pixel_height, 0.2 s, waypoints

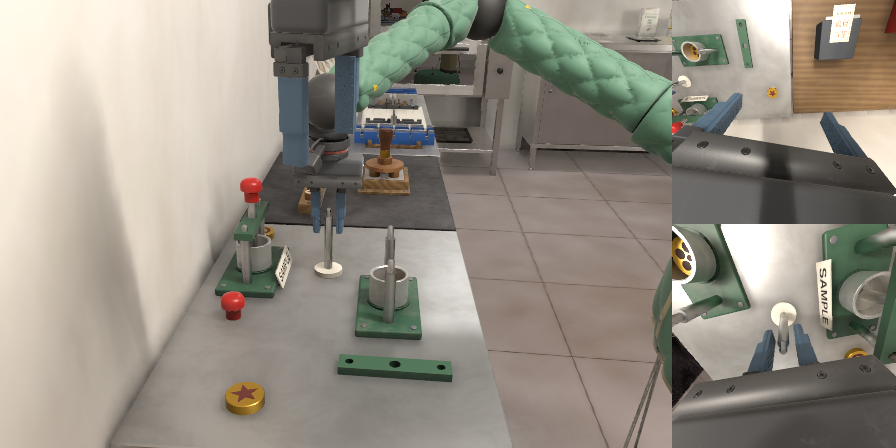R -9 401 969, 0 100 0, -100 0 8, 27. L -10 140 554, 0 100 0, -35 0 -94, 110. Camera 491, 0 38 92, 100 -1 0

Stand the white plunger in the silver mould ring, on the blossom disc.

R327213110500500501473 L322134351500500500500
